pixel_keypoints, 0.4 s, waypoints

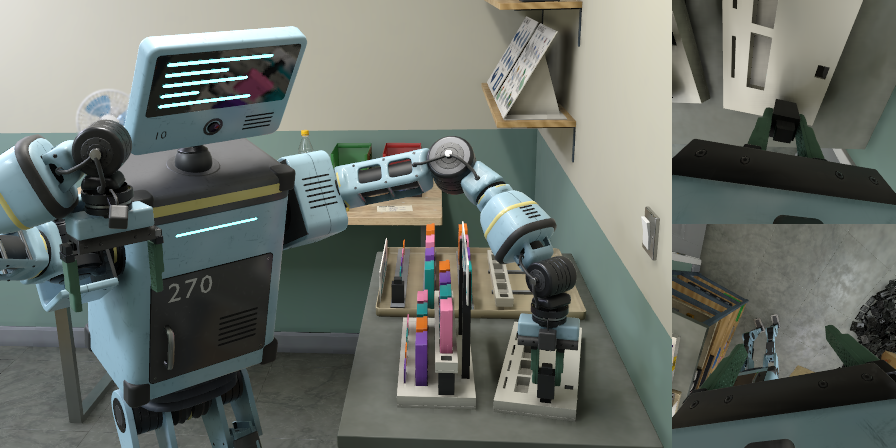R -311 97 1196, 2 96 28, -80 19 -57, 110. L 408 297 1628, 3 96 29, 95 6 -29, 31. Base. Camera 833, -3 -96 -28

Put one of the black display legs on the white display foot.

R274479500 L709650502713736505702734500 B500500500
